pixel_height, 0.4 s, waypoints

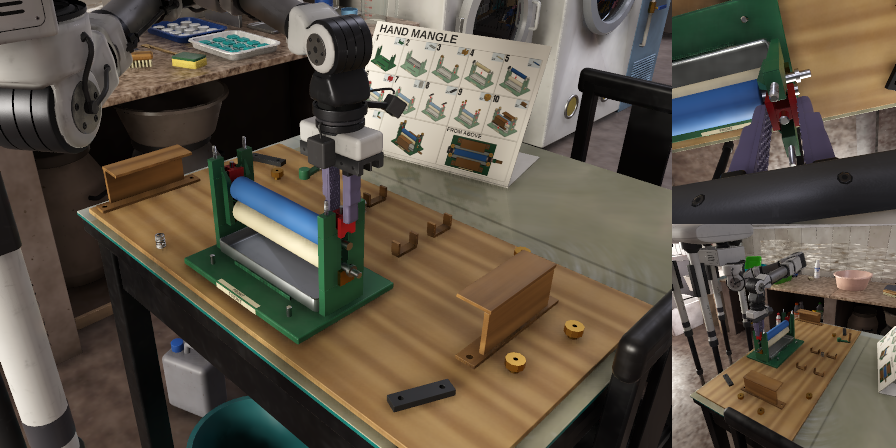R 7 424 791, 2 100 -2, 69 -3 -72, 24. Base. Camera 609, 0 49 87, 100 0 0

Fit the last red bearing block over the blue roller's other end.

R341214176500500500476 B500500500
